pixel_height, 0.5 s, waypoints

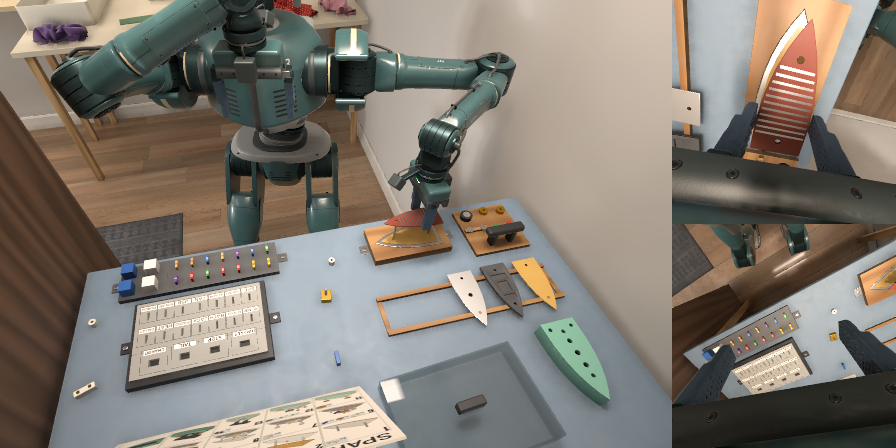R -146 404 650, 0 100 0, 100 0 -3, 110. L 193 652 613, 0 100 -1, -24 1 97, 55. Base. Camera 743, 0 74 67, 100 0 0

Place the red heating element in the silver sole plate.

R257109339 L419219077501500500493 B500500500
